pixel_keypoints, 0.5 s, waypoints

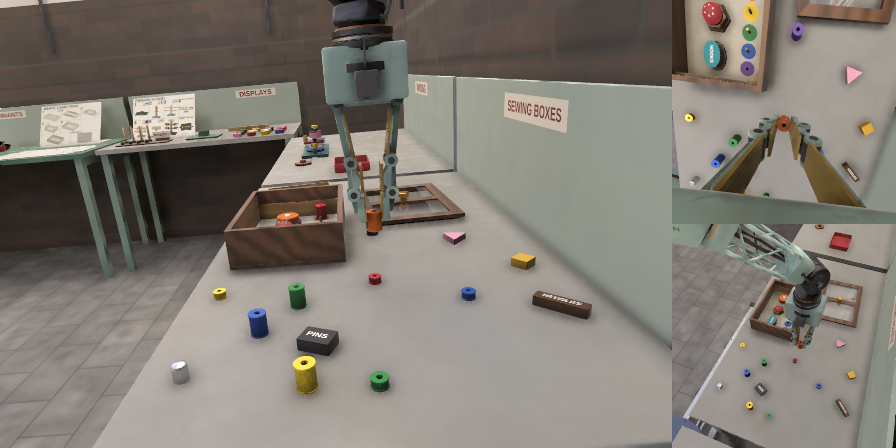R 60 -30 745, 9 95 30, 100 -8 -4, 23. Base. Camera 328, -9 -95 -31

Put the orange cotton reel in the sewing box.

R485325717483418709500417710
